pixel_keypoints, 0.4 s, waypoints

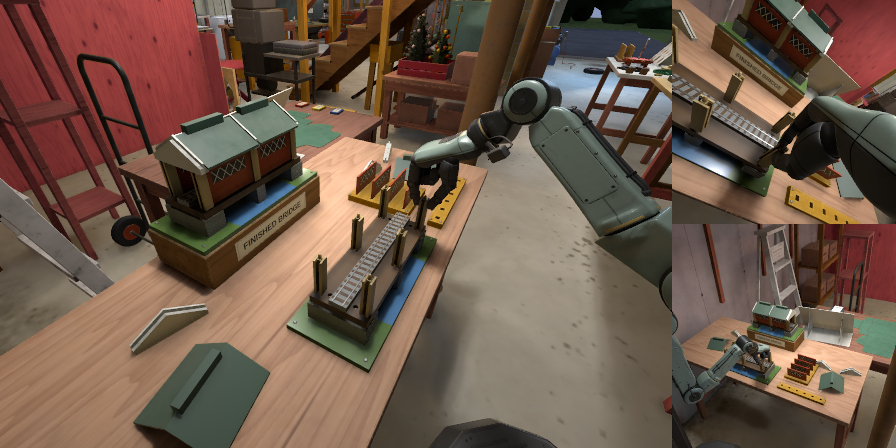R 196 -53 692, -3 78 62, -83 -37 41, 3, tips 22 41 148, 23 71 150, 8 54 76, -13 52 68. Base. Camera 508, 2 -81 -59

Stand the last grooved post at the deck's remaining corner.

R600386499593465497582459501t500494500i500506500m500499501r500500501 B500500500
